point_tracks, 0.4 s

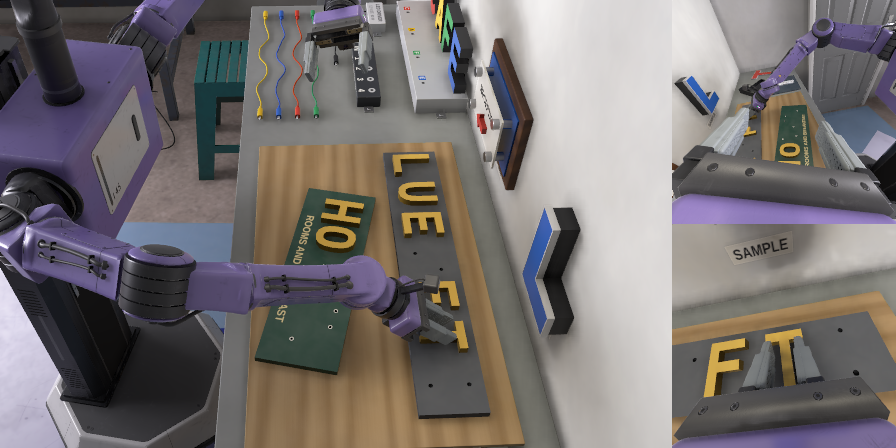R 193 184 1197, 75 43 51, 4 73 -68, 29. L 1 -287 1243, -8 91 -41, -94 8 34, 94. Camera 1063, 1 -68 -73
0: (396.4, 302.1, 1.135)
1: (441.7, 315.6, 1.213)
2: (445.9, 338.6, 1.180)
10: (340.1, 16.4, 1.293)
11: (306.7, 71.9, 1.262)
12: (364.8, 62.4, 1.224)

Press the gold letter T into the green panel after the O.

0: (398.3, 307.6, 1.148)
1: (443.0, 320.5, 1.225)
2: (447.3, 343.5, 1.192)
10: (340.2, 16.5, 1.293)
11: (306.8, 71.9, 1.262)
12: (364.9, 62.5, 1.224)
